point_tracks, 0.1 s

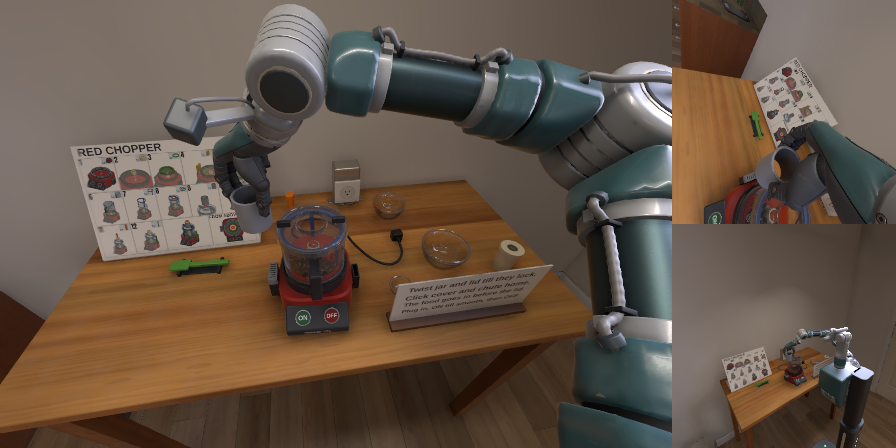R -134 -35 408, -1 74 67, -79 -42 45, 45, tips 14 17 124, 24 76 125, 6 78 125, -10 43 56, -22 42 51. Base. Camera 557, 0 -74 -67
0: (228.9, 123.9, 0.328)
1: (263.0, 208.7, 0.394)
2: (236.5, 193.1, 0.423)
3: (0.014, 0.017, 0.124)
4: (0.024, 0.076, 0.125)
5: (0.006, 0.078, 0.125)
6: (-0.010, 0.043, 0.056)
7: (-0.022, 0.042, 0.051)
base: (0.000, 0.000, 0.000)

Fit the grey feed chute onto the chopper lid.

0: (270.4, 119.6, 0.353)
1: (294.4, 197.3, 0.424)
2: (271.0, 188.4, 0.443)
3: (0.020, 0.068, 0.101)
4: (0.021, 0.047, 0.116)
5: (0.005, 0.050, 0.114)
7: (-0.021, 0.042, 0.051)
